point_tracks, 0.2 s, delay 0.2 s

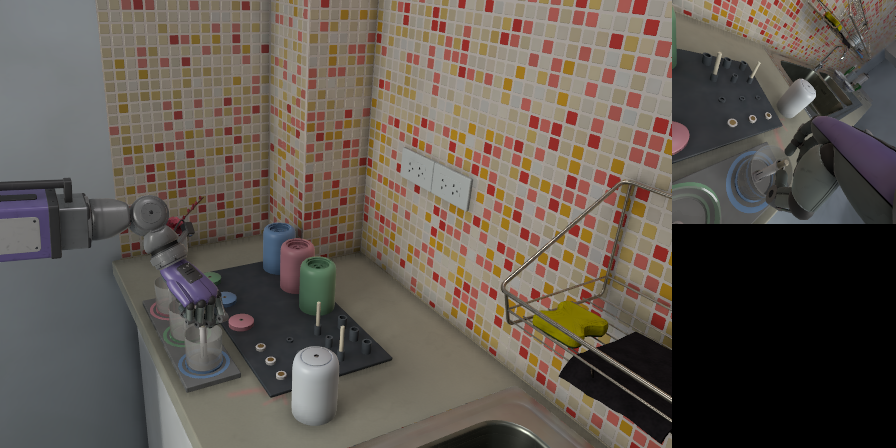R -252 193 1155, -7 91 41, 86 27 -44, 7, tips 17 29 104, 18 67 105, 7 35 84, -8 30 74, -18 31 66. Base. Camera 746, 5 -92 -40
0: (199.9, 269.5, 1.106)
1: (195.5, 323.1, 1.161)
2: (206.5, 328.0, 1.149)
3: (0.017, 0.029, 0.104)
4: (0.018, 0.067, 0.105)
5: (0.007, 0.035, 0.084)
6: (-0.008, 0.030, 0.074)
7: (-0.018, 0.031, 0.066)
base: (0.000, 0.000, 0.000)

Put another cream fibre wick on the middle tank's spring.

0: (200.3, 265.9, 1.103)
1: (196.0, 319.8, 1.158)
2: (206.9, 324.7, 1.146)
3: (0.017, 0.028, 0.104)
4: (0.018, 0.066, 0.105)
5: (0.007, 0.036, 0.086)
6: (-0.008, 0.031, 0.077)
7: (-0.018, 0.032, 0.071)
